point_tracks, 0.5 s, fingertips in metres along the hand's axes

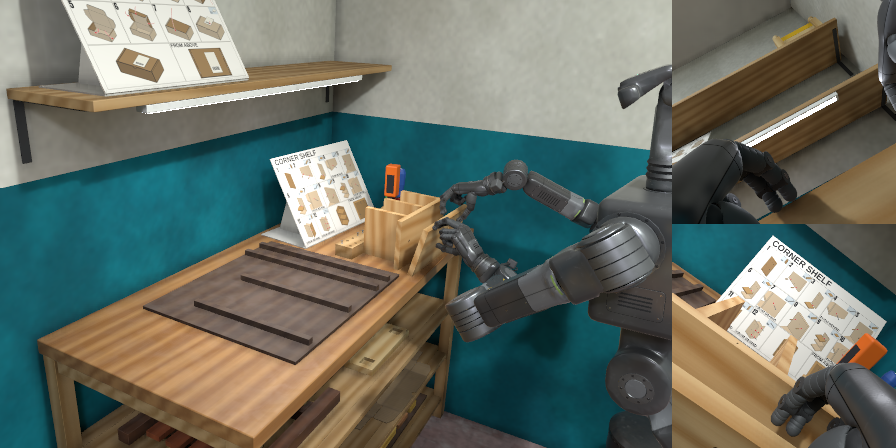R 353 -29 1760, -37 83 42, -80 -51 32, 38, tips 15 20 124, 24 73 126, 6 73 125, -10 40 66, -21 39 60. L 289 34 1610, -72 -8 69, 12 96 24, 38, tips 15 -20 124, 24 -73 125, 6 -73 125, -10 -40 66, -21 -39 60. Base. Camera 689, 3 -94 -34
0: (469.1, 179.5, 1.710)
1: (459.0, 218.3, 1.751)
2: (442.8, 208.7, 1.770)
3 thumb: (0.015, 0.020, 0.124)
4 index: (0.024, 0.073, 0.126)
5 middle: (0.006, 0.073, 0.125)
6 ring: (-0.010, 0.040, 0.066)
7 little: (-0.021, 0.039, 0.060)
10: (476.9, 239.5, 1.528)
11: (439.3, 245.2, 1.617)
12: (437.7, 225.3, 1.603)
13 thumb: (0.015, -0.020, 0.124)
14 index: (0.024, -0.073, 0.125)
15 middle: (0.006, -0.073, 0.125)
16 ring: (-0.010, -0.040, 0.066)
17 little: (-0.021, -0.039, 0.060)
base: (0.000, 0.000, 0.000)

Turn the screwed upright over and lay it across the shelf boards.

0: (468.2, 183.4, 1.716)
1: (458.2, 222.0, 1.757)
2: (441.9, 212.4, 1.776)
4 index: (0.024, 0.074, 0.125)
7 little: (-0.022, 0.039, 0.059)
10: (476.8, 239.6, 1.528)
11: (439.3, 245.0, 1.617)
12: (437.7, 225.7, 1.604)
15 middle: (0.006, -0.070, 0.125)
17 little: (-0.022, -0.040, 0.059)
